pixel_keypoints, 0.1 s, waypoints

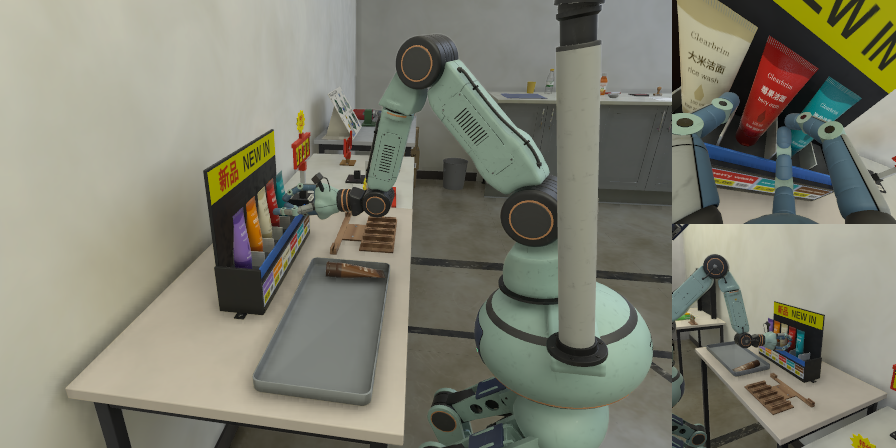R -131 -57 1175, -95 2 32, 28 -39 88, 40, tips 0 -63 146, 9 4 146, -9 5 146. Base. Camera 567, -1 -92 -39

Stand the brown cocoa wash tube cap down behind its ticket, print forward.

R510462460469492480473462471t500500500i500500500m500500500 B500500500
